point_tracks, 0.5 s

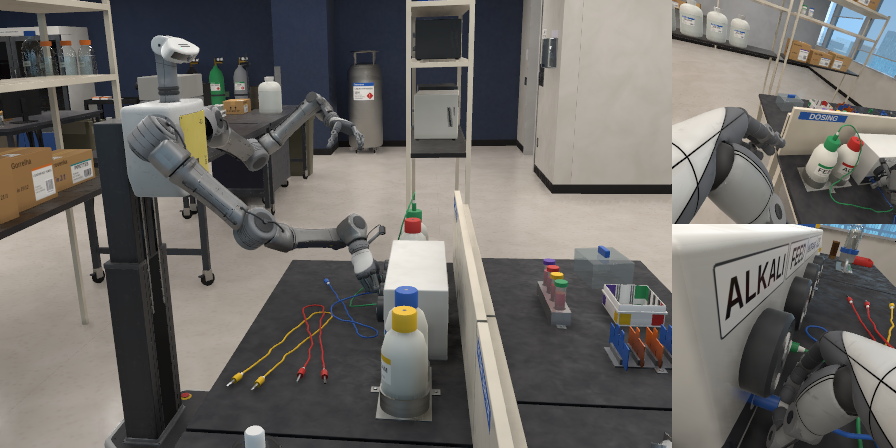R 142 215 1975, 44 88 18, -14 26 -95, 0, tips 18 40 122, 20 59 123, 7 49 68, -11 46 60. L 32 -313 2500, -8 82 -56, -99 -1 14, 104, tips 9 10 133, 25 -112 135, 7 -113 135, -11 -113 131. Base. Camera 772, -3 -96 -27
0: (364.2, 258.9, 1.954)
1: (381.2, 291.5, 1.985)
2: (380.7, 293.9, 1.965)
3: (0.018, 0.040, 0.122)
4: (0.020, 0.059, 0.123)
5: (0.007, 0.049, 0.068)
6: (-0.011, 0.046, 0.060)
10: (345.5, 120.5, 2.567)
11: (327.6, 143.2, 2.508)
12: (359.0, 142.8, 2.491)
13: (0.009, 0.010, 0.133)
14: (0.025, -0.112, 0.135)
15: (0.007, -0.113, 0.135)
16: (-0.011, -0.113, 0.131)
base: (0.000, 0.000, 0.000)

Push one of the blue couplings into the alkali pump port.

0: (366.7, 258.5, 1.951)
1: (383.8, 291.0, 1.982)
2: (383.4, 293.4, 1.963)
3: (0.019, 0.053, 0.117)
4: (0.022, 0.048, 0.118)
5: (0.007, 0.048, 0.068)
10: (345.9, 120.7, 2.567)
11: (328.0, 143.4, 2.508)
12: (359.4, 143.0, 2.491)
